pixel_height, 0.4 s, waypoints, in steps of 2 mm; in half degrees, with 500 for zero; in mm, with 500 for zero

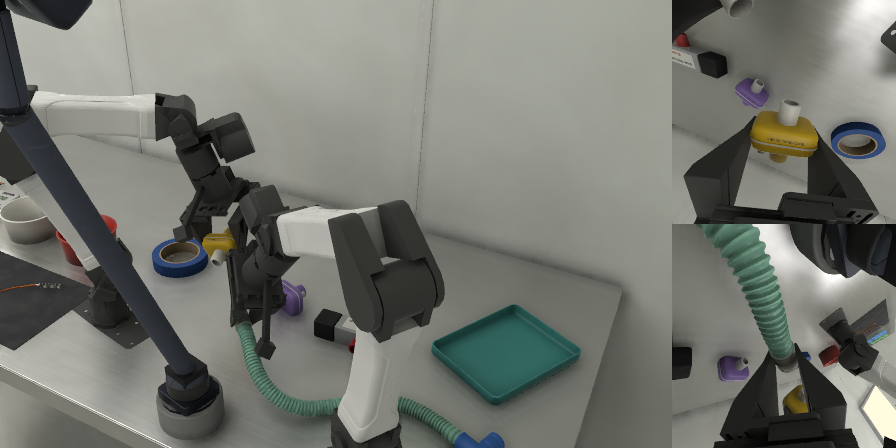R -144 721 886, -44 80 41, -88 -29 -38, 27. L -189 671 1027, 29 95 14, -90 22 37, 68. Camera 1672, 1 52 86, 100 -1 0

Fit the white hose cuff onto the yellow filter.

R259312480503511531490 L236255499505487475490
